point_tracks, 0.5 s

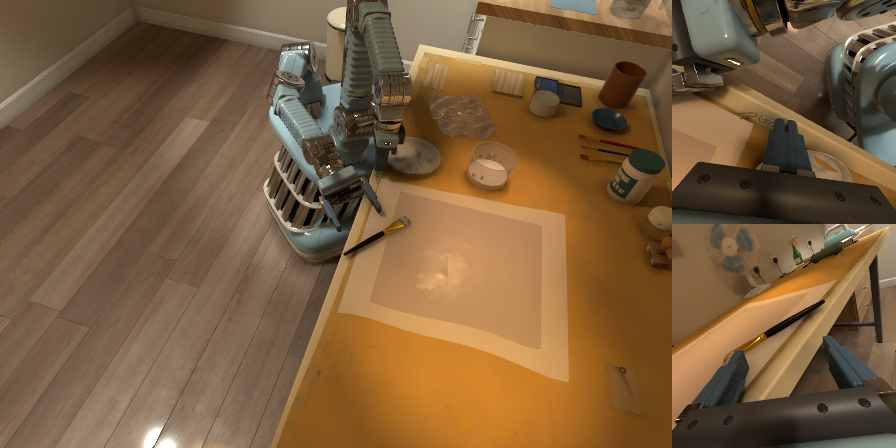R 50 -19 1114, 42 78 -47, -90 43 -10, 94. L 113 -153 1220, -6 66 75, -5 -75 66, 3. Camera 1580, 5 -65 -75
0: (334.8, 177.4, 1.170)
1: (378.1, 204.6, 1.120)
2: (334.7, 225.4, 1.108)
10: (385.5, 125.6, 1.130)
11: (378.4, 160.6, 1.227)
12: (379.4, 166.6, 1.212)

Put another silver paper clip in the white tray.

0: (335.0, 178.7, 1.173)
1: (378.0, 206.8, 1.125)
2: (334.5, 226.8, 1.112)
10: (384.6, 121.0, 1.136)
11: (377.6, 155.7, 1.235)
12: (378.6, 162.5, 1.217)
